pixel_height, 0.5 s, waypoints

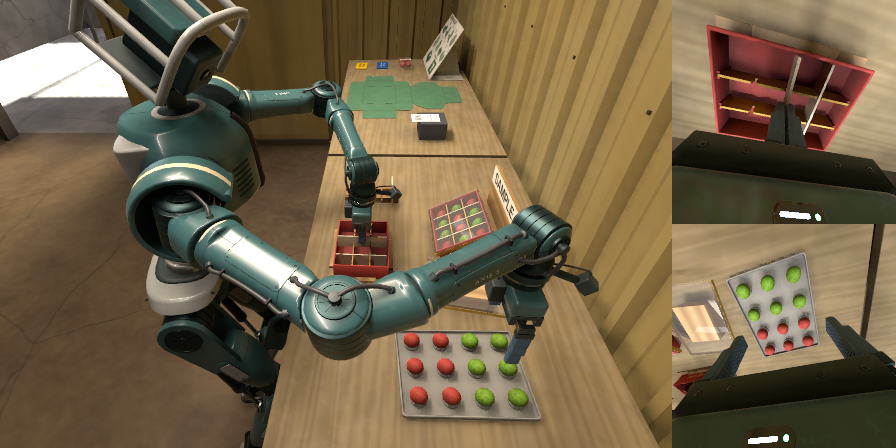R 266 559 408, -1 100 0, -10 0 -100, 110. L 44 679 791, -1 100 0, -9 0 -100, 2. Base. Camera 746, -2 62 78, 100 4 0

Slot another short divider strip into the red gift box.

R502325187 L361240055500500500498 B500500500
